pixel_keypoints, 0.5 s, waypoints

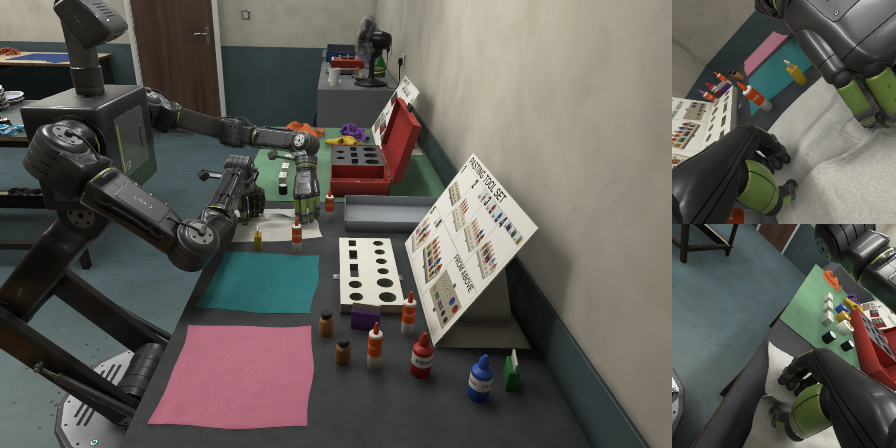R -266 -17 1397, -1 89 45, 0 -45 89, 30, tips 16 28 123, 21 74 125, 4 74 125, -12 70 122, -28 72 109. L -101 -20 1411, 2 90 43, 0 -43 91, 22, tips 16 -31 123, 21 -69 125, 4 -68 124, -12 -65 122, -28 -67 110. Base. Camera 620, 2 -90 -44

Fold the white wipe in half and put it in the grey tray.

R407436500408500494411485504t500487501i500503500m500502500r500507500l500507500 L463433501466485506465496498t499510502i500497501m500497501r500493500l500493500 B500500500
